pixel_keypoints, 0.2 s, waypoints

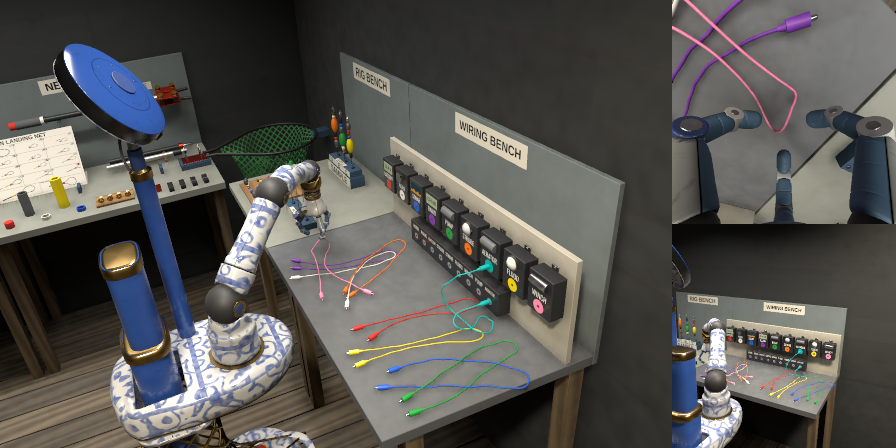R -67 35 2096, 10 86 49, -37 -43 82, 55, tips 0 -35 137, 31 18 137, -31 18 137. Base. Camera 1930, -10 -87 -49

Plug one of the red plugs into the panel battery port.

R478471495484521497478509493t500505497i496497496m505497496
